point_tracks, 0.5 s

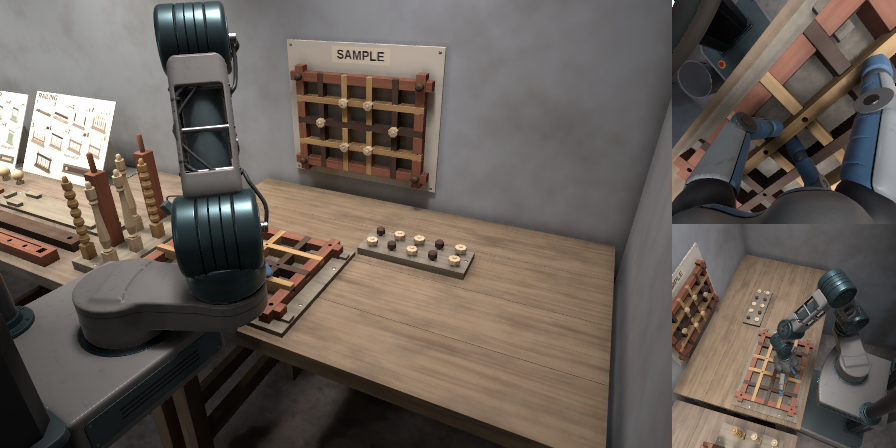R -244 84 1031, -3 93 38, 46 -32 83, 9, tips 0 -14 156, 119 0 142, 0 14 156, -119 0 142. Base. Camera 1410, -3 -87 -48
0: (216.9, 209.7, 0.986)
1: (215.7, 265.2, 1.019)
2: (224.7, 259.9, 1.043)
3: (0.000, -0.014, 0.156)
4: (0.119, 0.000, 0.142)
5: (0.000, 0.014, 0.156)
6: (-0.119, 0.000, 0.142)
base: (0.000, 0.000, 0.000)

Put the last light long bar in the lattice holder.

0: (214.9, 215.4, 0.983)
1: (217.8, 268.4, 1.027)
2: (223.9, 264.1, 1.043)
3: (0.000, 0.012, 0.138)
4: (0.112, 0.000, 0.147)
5: (0.000, -0.027, 0.121)
6: (-0.112, 0.000, 0.147)
